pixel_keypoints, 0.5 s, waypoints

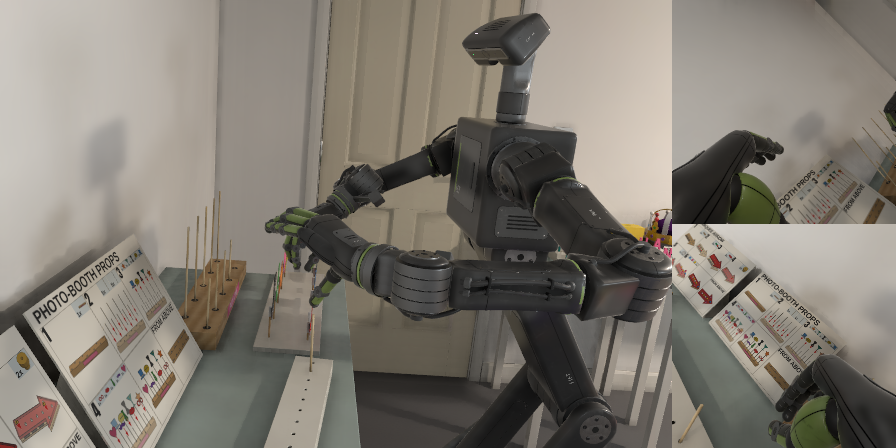R -71 82 1209, -24 97 6, -87 -19 -45, 7, tips 14 32 124, 16 57 126, 4 50 122, -10 40 66, -22 38 59. L -52 56 849, -62 42 66, 39 90 -21, 96, tips 15 12 123, 21 -106 124, 4 -106 125, -13 -107 122, -28 -104 102. Base. Camera 1371, 8 -97 -24

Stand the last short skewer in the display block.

R494501446488591447474588441t500500500i500500500m500500500r500500500l500500500 L516504500479611500449502500 B500500500
